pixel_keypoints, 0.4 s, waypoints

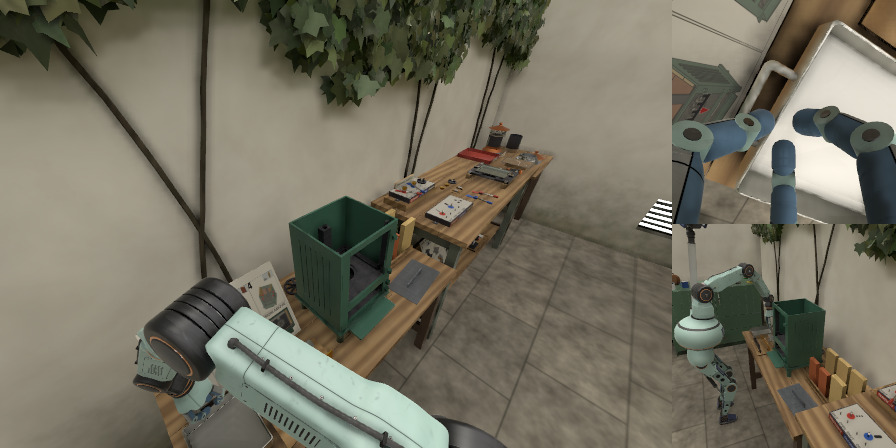R -358 509 729, 12 75 65, 70 40 -59, 16, tips 0 -16 146, 14 8 146, -14 8 146. Base. Head -45 34. Camera 897, 0 -83 -56

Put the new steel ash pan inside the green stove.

R357751521375764515379776523t500502500i498499500m502499500 B500500500 E501500
